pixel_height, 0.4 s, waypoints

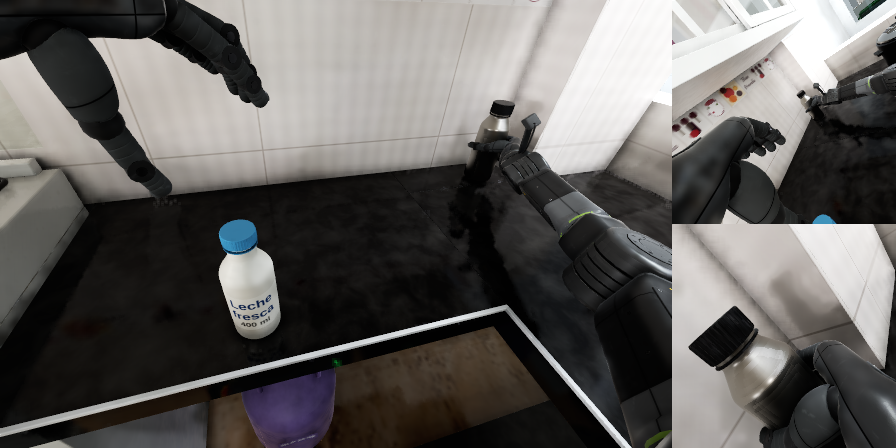R 418 305 765, -45 21 87, 88 -3 47, 51, tips 15 10 124, 21 76 125, 4 77 125, -13 80 122, -28 82 109. L -100 88 222, 32 88 35, -60 47 -65, 90, tips 15 6 124, 21 -99 125, 4 -99 125, -12 -100 122, -28 -99 105. Camera 407, 2 62 78, 100 -3 0

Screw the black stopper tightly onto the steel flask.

R481145093500501500485t500522498i499488498m500495499r500495499l502495500 L205133319500500500499t500500500m500500500r500500500l500500500
